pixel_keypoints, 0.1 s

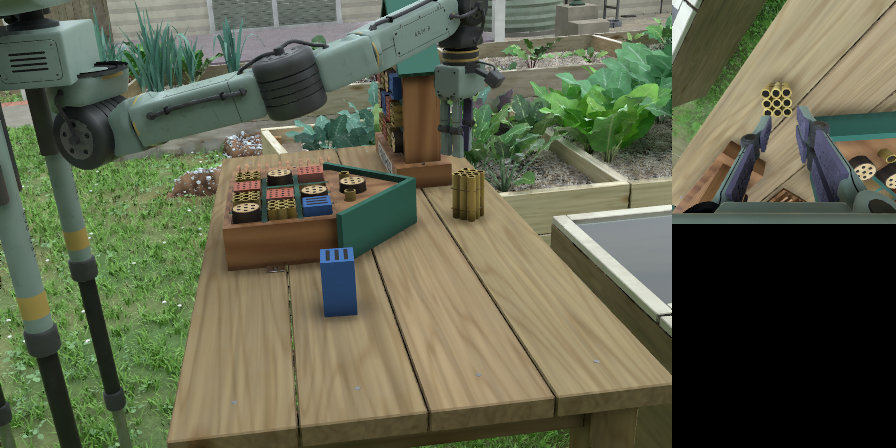R 228 -149 1298, 5 92 38, -69 31 -65, 32. Base. Camera 505, -7 -93 -37

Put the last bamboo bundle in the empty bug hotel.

R630288500637380501623390499 B500500500
